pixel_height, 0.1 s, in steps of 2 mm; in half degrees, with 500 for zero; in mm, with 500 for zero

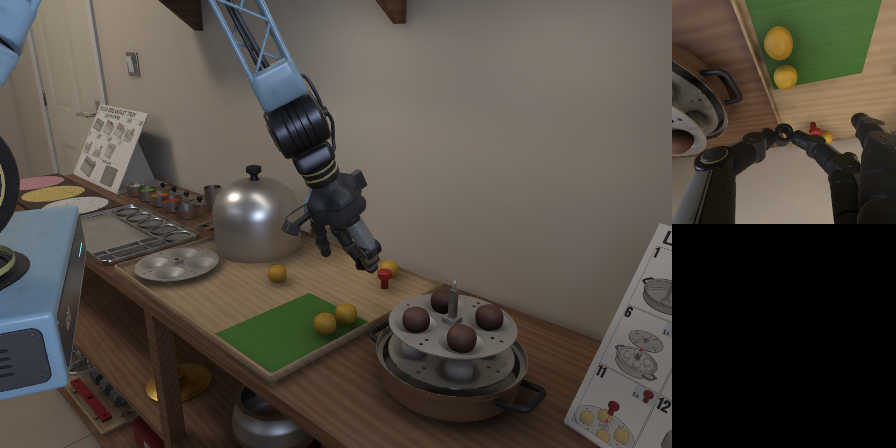R 42 377 877, 37 90 23, -48 -2 87, 19, tips 0 -23 175, 30 96 176, 0 19 178, -30 96 176. Camera 1328, 0 34 94, 100 1 0

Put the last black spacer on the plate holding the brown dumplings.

R363253479498504504485t500506498i500500500m500490497r500500500
